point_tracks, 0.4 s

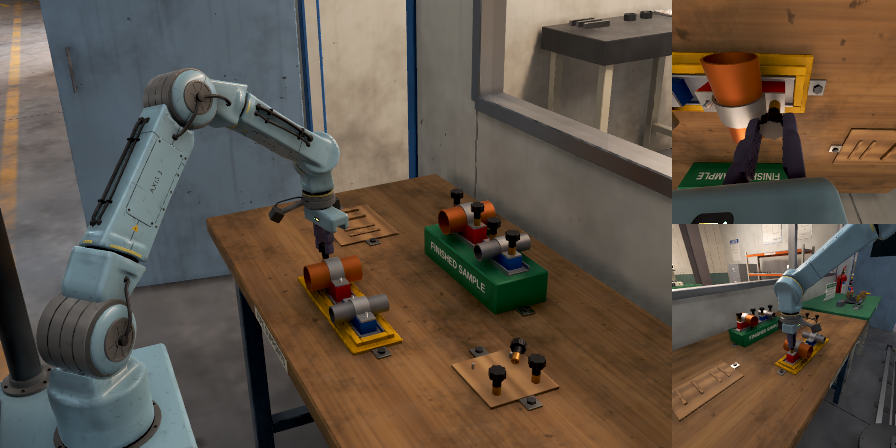R -31 40 1571, 6 91 41, -56 -31 77, 24. Base. Camera 774, -6 -91 -41
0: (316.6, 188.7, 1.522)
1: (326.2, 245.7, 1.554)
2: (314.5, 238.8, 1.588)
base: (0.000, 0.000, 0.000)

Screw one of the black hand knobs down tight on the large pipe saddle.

0: (322.1, 187.8, 1.523)
1: (323.0, 245.0, 1.556)
2: (328.0, 237.7, 1.587)
